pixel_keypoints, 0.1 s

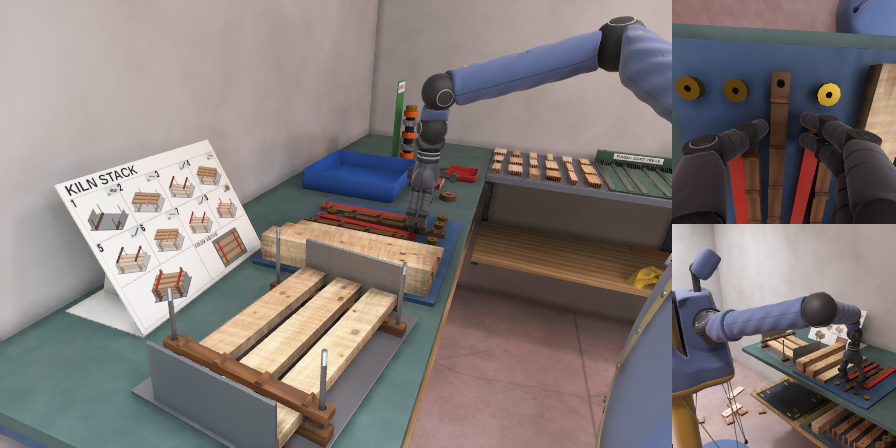R 235 -4 1265, -5 92 38, -38 33 -86, 41, tips 0 -32 176, 15 30 178, -15 32 179. Base. Camera 1372, 5 -92 -39

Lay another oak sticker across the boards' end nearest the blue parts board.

R588435500585492497580501503t500502500i500498500m500497500 B500500500
